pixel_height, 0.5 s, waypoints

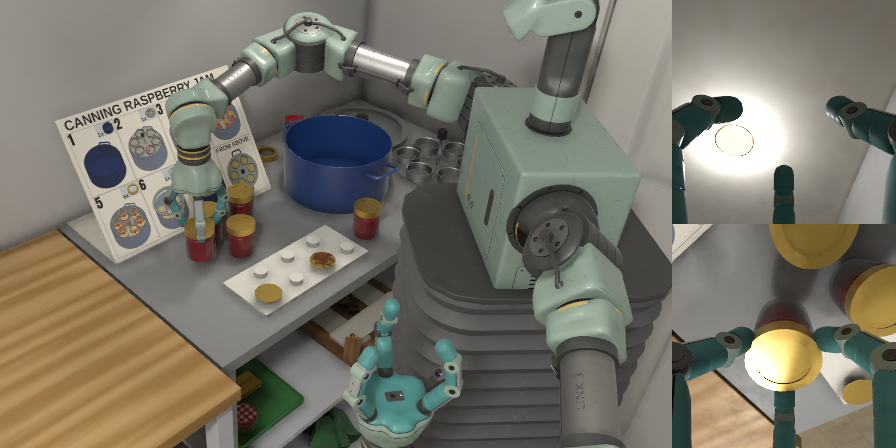R -218 819 1116, 1 100 0, 95 -1 -30, 52, tips 0 -33 146, 28 17 146, -30 18 146. L 100 532 537, 0 -100 0, -19 0 98, 72, tips 0 44 146, 38 -22 146, -38 -22 146. Base. Camera 926, 3 58 81, 100 -6 0

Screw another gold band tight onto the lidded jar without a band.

R198234080500499501485t500509497i488495496m515492495 L401339394500500500501t500500500i500500500m500500500 B500500500
